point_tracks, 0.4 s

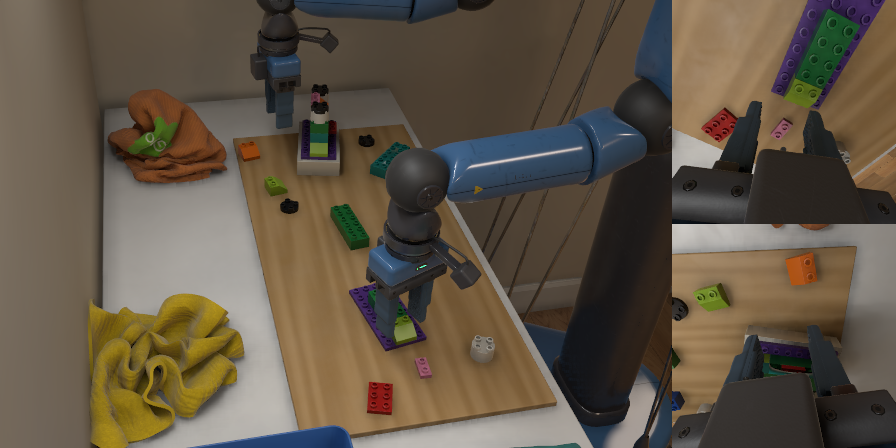R -100 -196 1427, -4 79 61, -36 -58 73, 46. L 88 125 1081, -4 79 61, 82 -33 47, 44. Base. Camera 825, 4 -79 -61
0: (277.6, 49.7, 1.353)
1: (283.9, 121.3, 1.403)
2: (272.6, 103.4, 1.451)
10: (408.6, 247.1, 1.008)
11: (418.7, 307.4, 1.096)
12: (381.6, 325.5, 1.066)
base: (0.000, 0.000, 0.000)

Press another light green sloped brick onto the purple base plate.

0: (274.4, 94.1, 1.307)
1: (281.8, 166.5, 1.357)
2: (268.4, 146.8, 1.404)
10: (394.3, 281.6, 0.958)
11: (396.2, 330.9, 1.061)
12: (377.2, 374.5, 1.000)
